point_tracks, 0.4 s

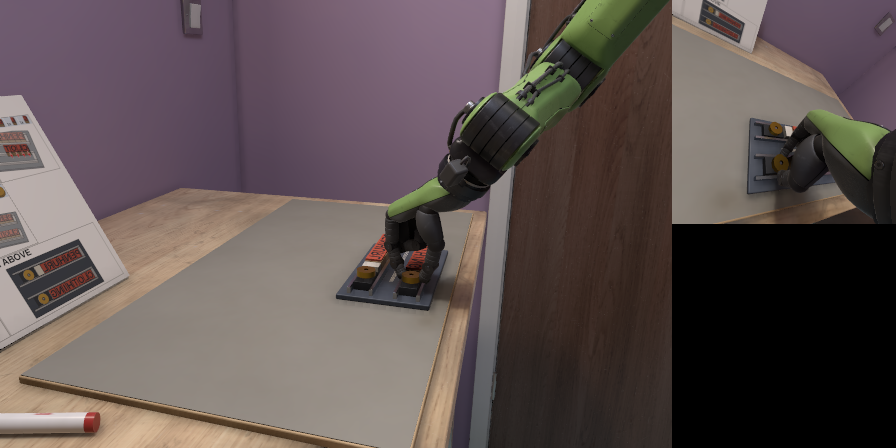R 101 65 743, 0 96 28, -68 -21 70, 8, tips 8 31 123, 16 63 125, 6 44 63, -10 42 56. Base. Camera 320, 0 -96 -29
0: (414.5, 183.3, 0.709)
1: (418.9, 274.2, 0.734)
2: (402.8, 268.7, 0.753)
3: (0.008, 0.031, 0.123)
4: (0.016, 0.063, 0.125)
5: (0.006, 0.044, 0.063)
6: (-0.010, 0.042, 0.056)
base: (0.000, 0.000, 0.000)

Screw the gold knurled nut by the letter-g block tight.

0: (415.0, 182.9, 0.708)
1: (415.4, 273.4, 0.734)
2: (405.5, 268.7, 0.750)
3: (0.022, 0.041, 0.121)
4: (0.016, 0.052, 0.121)
5: (0.006, 0.045, 0.063)
6: (-0.010, 0.043, 0.055)
